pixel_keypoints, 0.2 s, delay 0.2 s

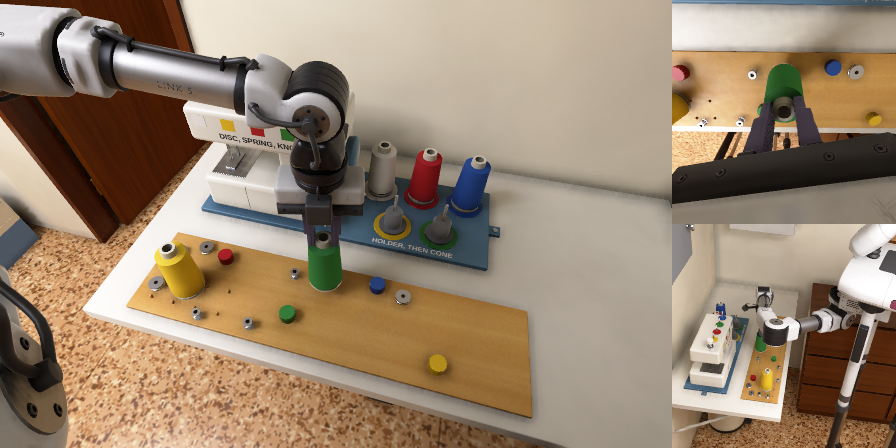R -19 19 566, 1 65 76, 100 2 -3, 24. Base. Camera 588, -1 -65 -76

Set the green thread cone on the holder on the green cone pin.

R542343456522450463549450463 B500500500
